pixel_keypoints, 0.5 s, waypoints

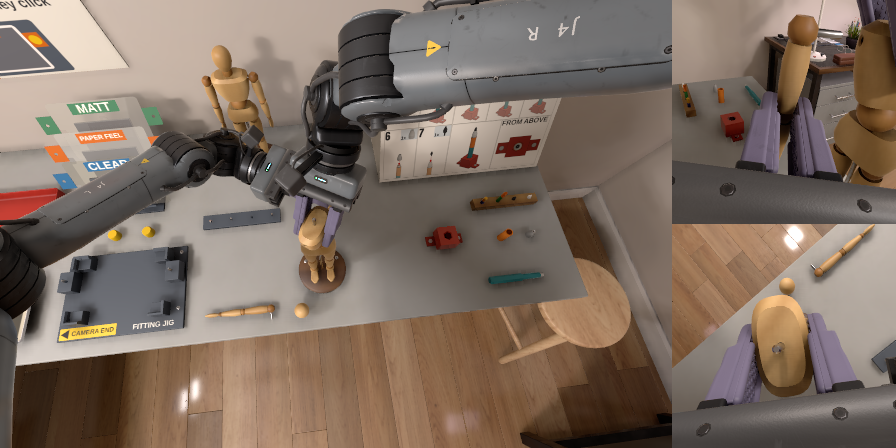R -33 10 504, -21 75 63, -91 -38 15, 38. L -19 -51 578, 92 38 -11, -40 88 -26, 13. Base. Camera 1531, 0 -36 -93

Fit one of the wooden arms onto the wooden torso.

R493408500484512506472504495 L432435497491478500494464494 B500500500
